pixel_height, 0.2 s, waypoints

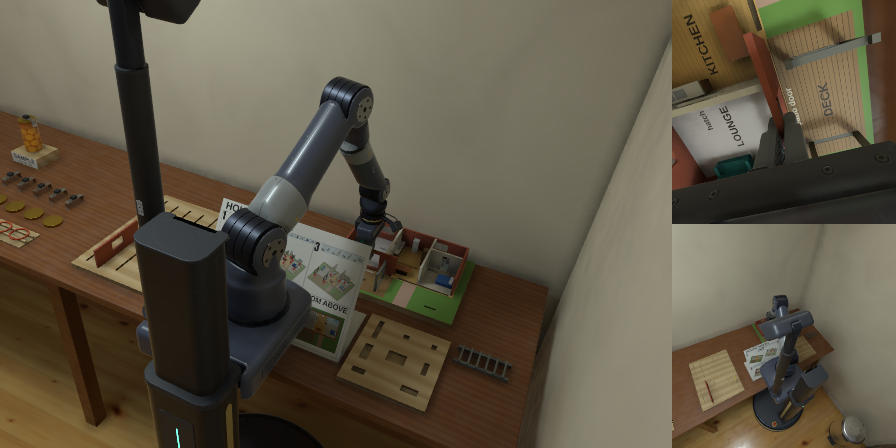R 177 1003 1285, 5 100 -2, -41 0 -91, 5. Base. Camera 1062, 5 57 82, 100 -8 0

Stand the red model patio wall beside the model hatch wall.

R368254053500500500495 B500500500
